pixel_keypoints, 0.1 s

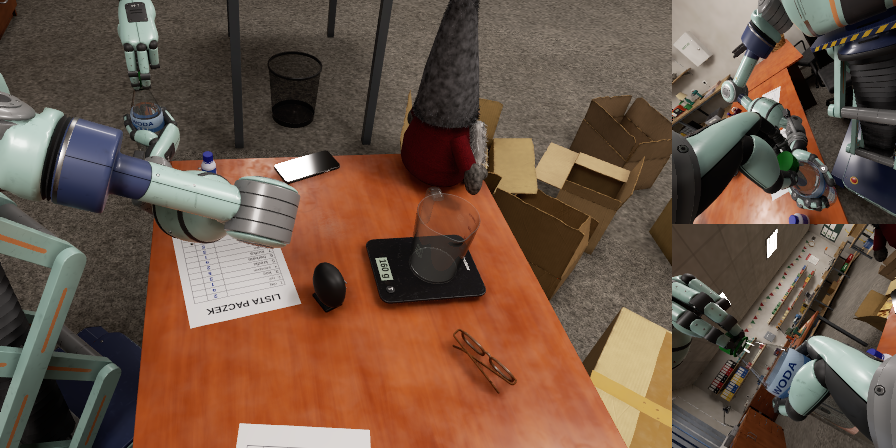R -400 -221 1133, -73 -60 33, 67 -52 54, 21, tips 14 27 123, 21 68 124, 4 58 122, -13 61 120. L -368 -274 1054, -9 71 69, -35 -68 65, 24, tips 17 -27 124, 24 -67 125, 6 -66 125, -10 -43 56. Camera 866, 9 -71 -70

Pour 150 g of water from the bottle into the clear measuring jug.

R340383499297339503307331496t503517496i499489498m500499500r500498499 L293188499299275492308285506t501484495i498509497m500508497r500500500
